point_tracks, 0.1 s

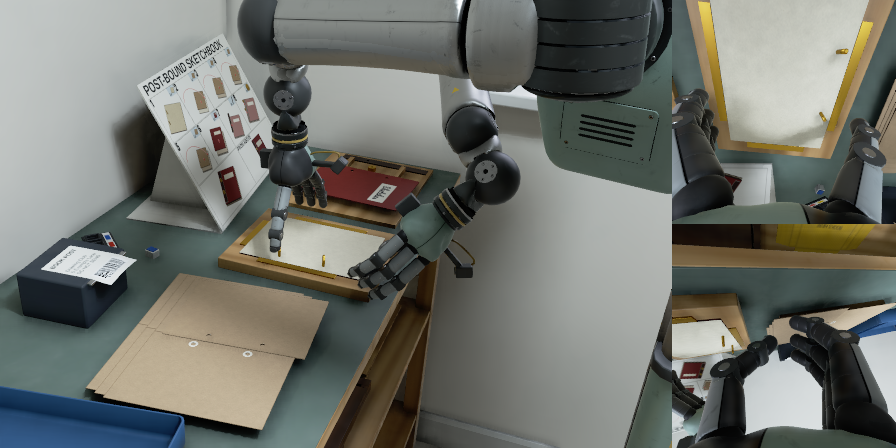R 48 78 1109, -75 61 25, -6 32 -95, 14, tips 0 -17 145, 23 15 147, 0 15 147, -23 15 147. L -72 -2 1284, 2 88 47, -31 45 -84, 126, tips 0 87 138, 23 -86 139, 0 -86 139, -23 -86 139. Base. Camera 654, 5 -89 -46
0: (429.6, 225.9, 1.078)
1: (367.5, 270.5, 1.125)
2: (367.0, 279.1, 1.093)
3: (0.000, -0.017, 0.145)
4: (0.023, 0.015, 0.147)
5: (0.000, 0.015, 0.147)
6: (-0.023, 0.015, 0.147)
10: (290.0, 157.9, 1.228)
11: (277.4, 241.4, 1.223)
12: (307.9, 203.8, 1.345)
13: (0.000, 0.087, 0.138)
14: (0.023, -0.086, 0.139)
15: (0.000, -0.086, 0.139)
16: (-0.023, -0.086, 0.139)
base: (0.000, 0.000, 0.000)

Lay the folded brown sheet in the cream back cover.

0: (429.8, 226.0, 1.078)
1: (367.6, 270.6, 1.125)
2: (367.1, 279.3, 1.092)
4: (0.023, 0.015, 0.146)
5: (0.000, 0.015, 0.146)
6: (-0.023, 0.015, 0.146)
10: (283.8, 170.4, 1.187)
11: (269.1, 256.5, 1.183)
12: (299.9, 216.2, 1.306)
13: (0.000, 0.092, 0.134)
14: (0.023, -0.091, 0.135)
15: (0.000, -0.091, 0.135)
16: (-0.023, -0.091, 0.136)
